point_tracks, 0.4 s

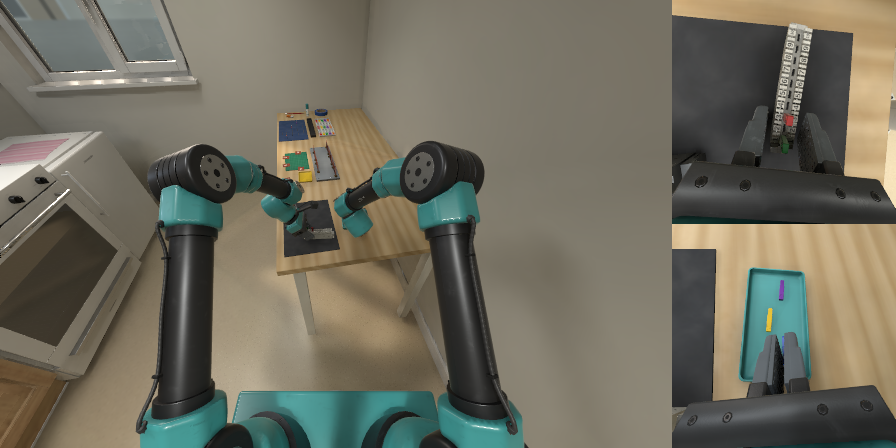R 78 -34 944, 2 -16 99, 95 -29 -7, 6. L -109 35 912, 55 57 61, 6 70 -71, 34. Camera 704, 0 -71 -71
0: (355.6, 219.0, 0.826)
1: (350.6, 215.8, 0.945)
2: (356.5, 214.0, 0.944)
10: (288.1, 214.3, 0.838)
11: (308.0, 236.6, 0.893)
12: (308.2, 227.0, 0.931)

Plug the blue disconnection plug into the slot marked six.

0: (351.6, 212.7, 0.792)
1: (349.0, 212.1, 0.913)
2: (351.9, 208.2, 0.910)
10: (278.1, 222.4, 0.865)
11: (306.9, 235.9, 0.890)
12: (307.2, 226.2, 0.928)
